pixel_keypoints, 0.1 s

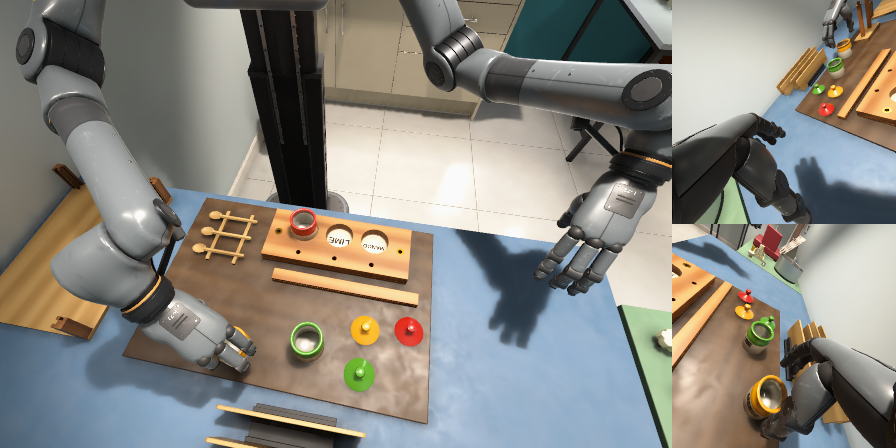R -183 188 514, 0 55 84, 84 46 -30, 77, tips 17 -1 124, 28 94 125, 6 93 125, -13 40 67. L 354 39 505, 1 55 83, 53 -71 47, 96, tips 17 13 122, 29 -106 123, 6 -107 125, -18 -107 121. Base. Camera 631, 0 -55 -83

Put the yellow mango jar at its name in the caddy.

R363640513369649508410696512t500503500i500498500m500498500r500500500 L772467500 B500500500
